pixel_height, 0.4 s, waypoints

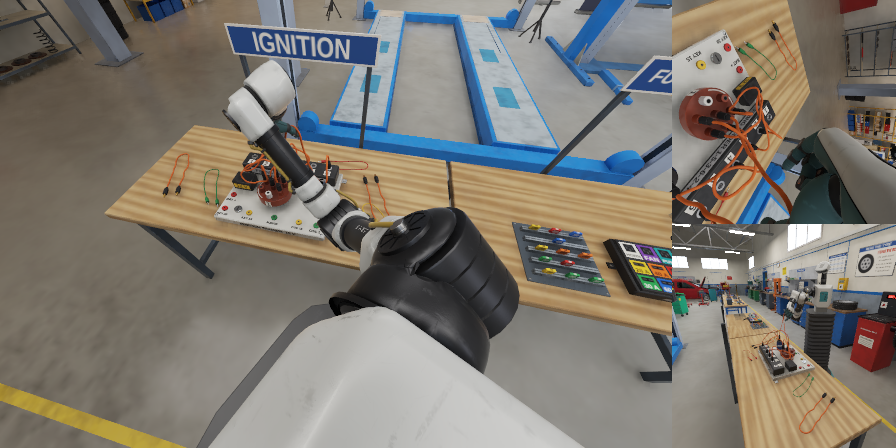R -148 381 577, 37 76 54, -92 21 34, 37, tips 15 11 124, 14 82 125, 6 44 74, -10 40 66, -21 39 60. Base. Head -52 55. Camera 736, 0 82 57, 100 0 0

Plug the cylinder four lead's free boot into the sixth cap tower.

R283133356500500499503t498498500i500500500m500500500l500500499 B488525499
